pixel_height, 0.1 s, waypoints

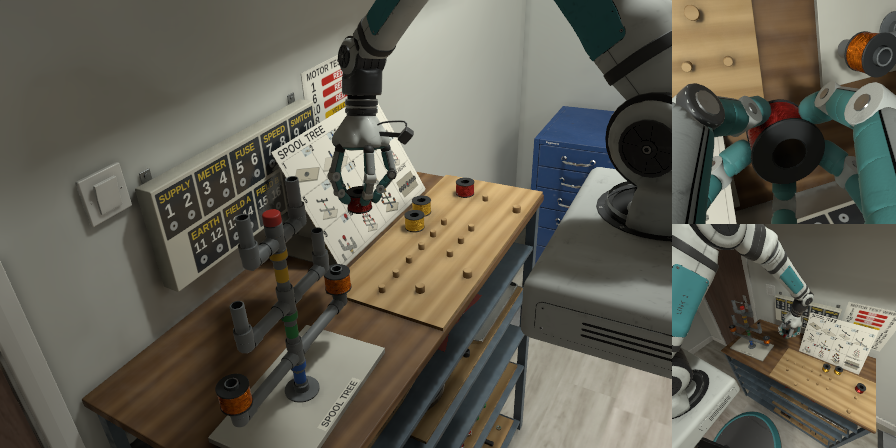R -8 527 1011, -11 95 -29, -99 -10 4, 43, tips 0 -28 147, 28 -9 146, 17 24 146, -17 25 146, -28 -9 146. Base. Camera 767, -5 50 86, 100 10 0

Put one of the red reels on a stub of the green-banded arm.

R339185301500513500486t500513495i486503494m491487494r509487493l513506494 B500500500
